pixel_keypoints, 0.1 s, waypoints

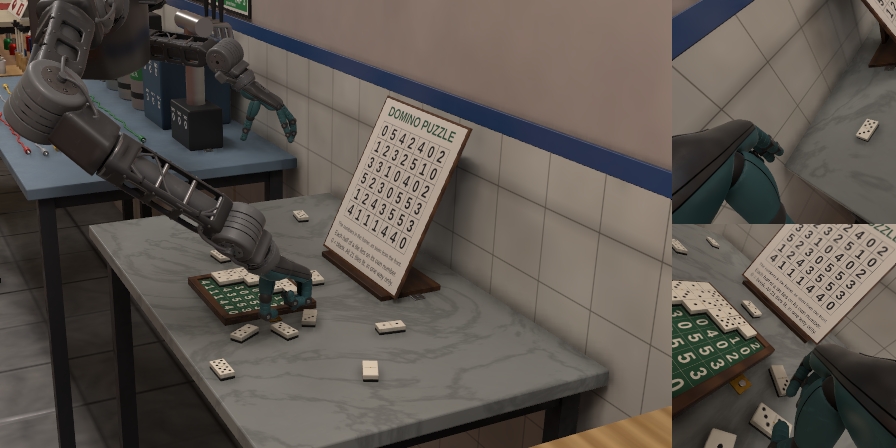R -90 161 1677, 1 93 37, 72 -26 65, 18, tips 17 24 106, 17 70 108, 6 43 74, -10 40 66. L -170 -216 2372, -2 94 34, -100 -4 5, 96, tips 15 12 123, 21 -106 124, 4 -106 125, -13 -107 122. Camera 755, 2 -94 -34

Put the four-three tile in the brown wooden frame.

R449552498441652497460641498t500499501i500501500m500500500r500500500 L431298500408368500454370500
